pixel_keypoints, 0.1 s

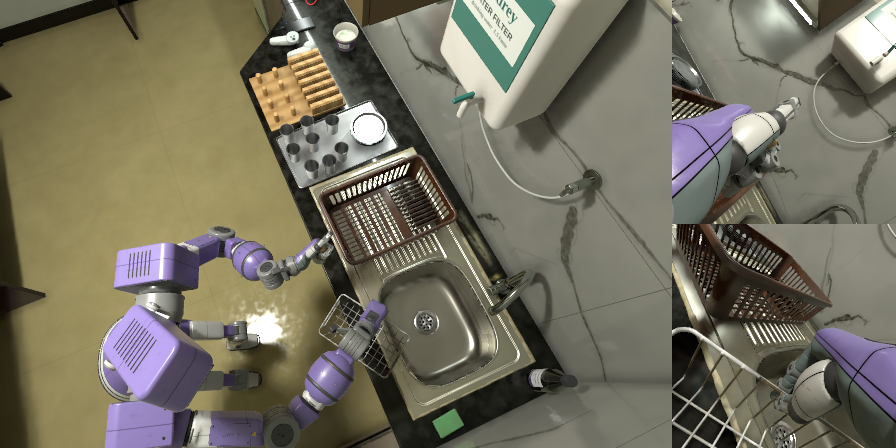R 127 297 1341, 19 28 94, 51 -85 15, 0, tips 14 45 123, 21 50 126, 4 48 124, -12 45 121. L 14 97 1216, 96 22 -17, -26 92 -29, 0, tips 67 -94 80, 22 -39 60, 5 -38 52, -12 -36 49. Base. Camera 2293, -2 -35 -94

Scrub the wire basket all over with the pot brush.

R529625501533634500535626501t506526487i497478489m500494497r501498499 L466533500503551500504542500t497498500i500496497m500496501r499498498 B500500500
